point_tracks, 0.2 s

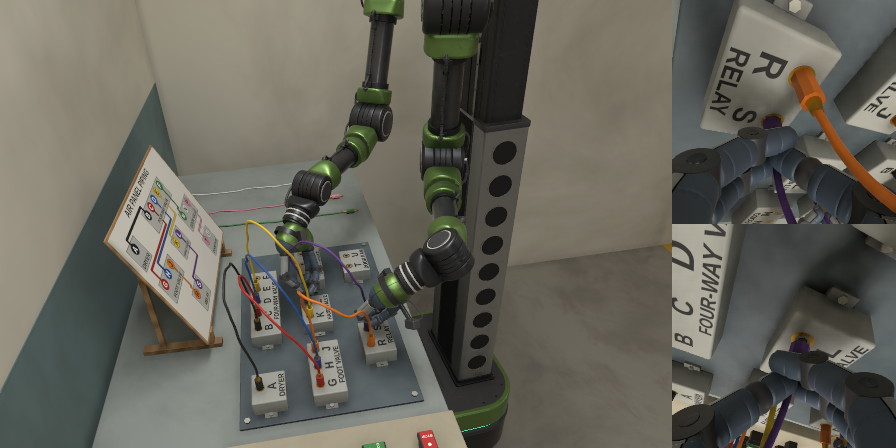R -75 147 1153, 17 98 2, 81 -15 57, 0, tips 0 0 141, 12 -1 143, -12 12 147. L 67 197 1066, -36 59 72, -84 13 -53, 0, tips 0 0 141, 12 0 143, -12 -11 148. Base. Camera 822, -6 -84 -54
0: (292.6, 236.0, 1.151)
1: (298.0, 289.5, 1.148)
2: (305.6, 287.5, 1.159)
3: (0.000, 0.000, 0.141)
4: (0.012, -0.001, 0.143)
5: (-0.012, 0.012, 0.147)
10: (392.8, 288.8, 0.980)
11: (363.2, 318.7, 1.061)
12: (370.9, 316.5, 1.071)
13: (0.000, 0.000, 0.141)
14: (0.012, 0.000, 0.143)
15: (-0.012, -0.011, 0.148)
base: (0.000, 0.000, 0.000)

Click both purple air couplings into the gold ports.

0: (296.2, 236.4, 1.155)
1: (300.9, 289.6, 1.156)
2: (308.4, 287.6, 1.168)
3: (0.000, 0.023, 0.126)
4: (0.012, -0.018, 0.132)
5: (-0.012, -0.018, 0.132)
10: (392.3, 289.2, 0.980)
11: (362.9, 318.9, 1.062)
12: (370.6, 316.7, 1.072)
13: (0.000, -0.023, 0.125)
14: (0.012, 0.017, 0.133)
15: (-0.012, 0.018, 0.131)
